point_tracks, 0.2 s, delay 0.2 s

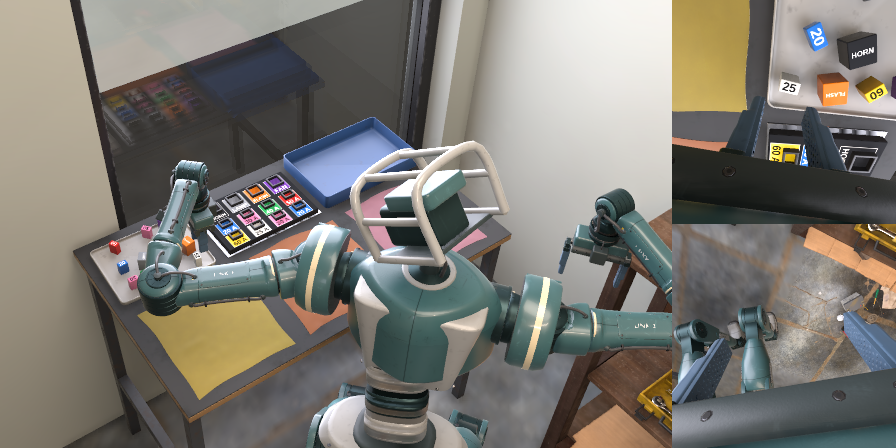R 564 112 1824, -4 71 70, 95 24 -20, 110. L -325 40 1955, -3 71 71, -48 -63 61, 37. Base. Camera 1493, 3 -71 -70
0: (602.4, 235.4, 1.740)
1: (558.9, 265.8, 1.837)
2: (617.9, 280.6, 1.811)
10: (194.1, 203.3, 1.870)
11: (194.1, 232.0, 1.972)
12: (203.2, 247.5, 1.937)
base: (0.000, 0.000, 0.000)

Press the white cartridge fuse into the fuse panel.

10: (189.5, 212.2, 1.890)
11: (190.2, 241.0, 1.991)
12: (198.2, 255.7, 1.957)
